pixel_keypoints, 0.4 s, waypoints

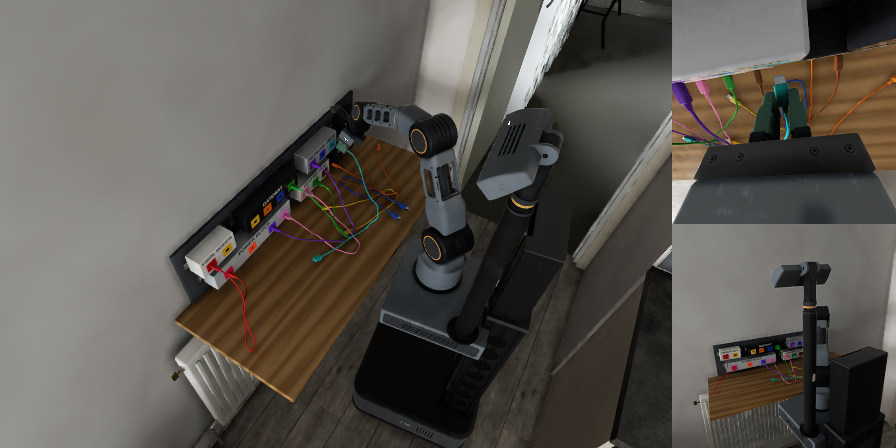R 28 -278 1578, -36 42 84, 54 -64 55, 15. Base. Camera 2099, 0 -65 -76

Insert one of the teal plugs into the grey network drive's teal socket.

R517352502502384504505380499 B500500500
